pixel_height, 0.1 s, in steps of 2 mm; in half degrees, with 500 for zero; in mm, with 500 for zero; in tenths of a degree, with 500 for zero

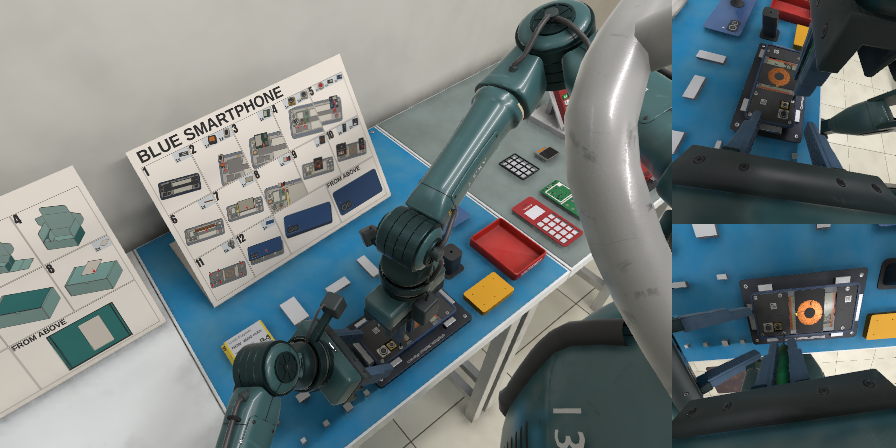R 56 641 357, 0 100 0, 72 0 69, 12. L 5 671 334, 58 69 42, 59 0 -81, 60. Base. Camera 1525, -5 75 66, 100 7 0

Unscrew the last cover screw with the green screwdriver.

R402326444500500500488 L368352427 B500500500
